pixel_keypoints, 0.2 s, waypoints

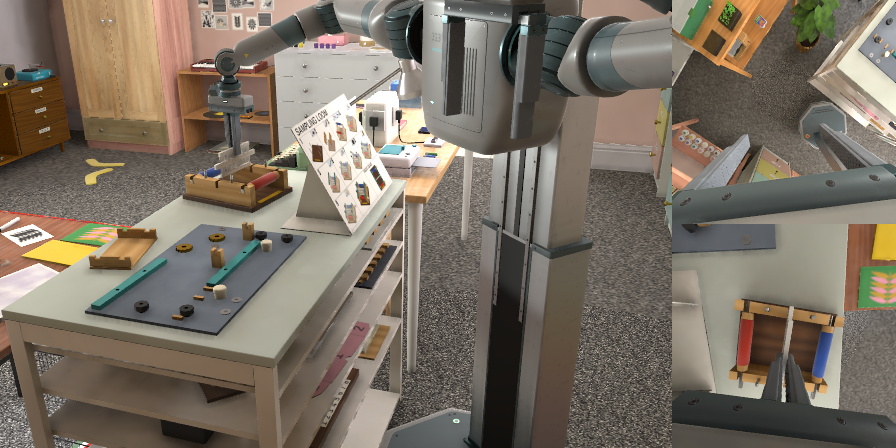R -300 -217 2008, 3 93 38, -87 -16 46, 6. L 187 -136 852, 2 92 38, -45 -33 83, 128. Base. Camera 698, -2 -92 -38

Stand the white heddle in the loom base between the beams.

R396331500401390501397390499 L653190500 B500500500
